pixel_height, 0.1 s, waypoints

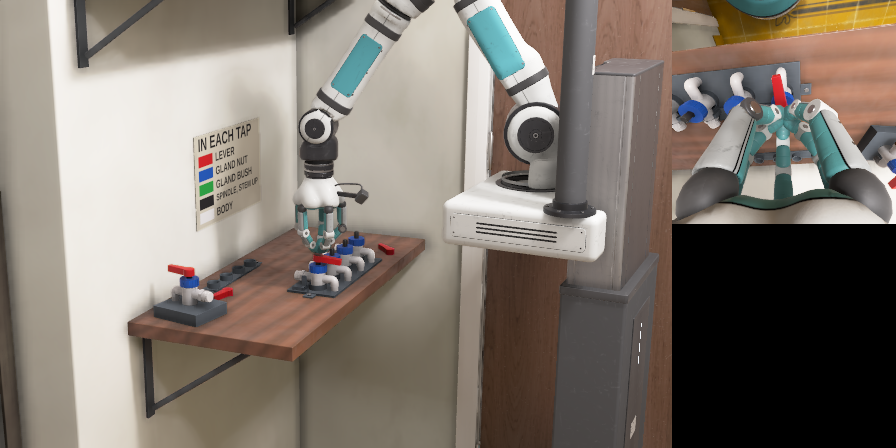R -34 571 1999, 0 100 1, -99 0 -13, 2, tips 0 -10 144, 8 -3 143, 2 5 143, -8 8 145, -7 -2 143. Base. Camera 666, 0 25 97, 100 0 0

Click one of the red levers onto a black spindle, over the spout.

R318246096500499500501t500510493i485505489m492488489r513485486l515505489 B500500500
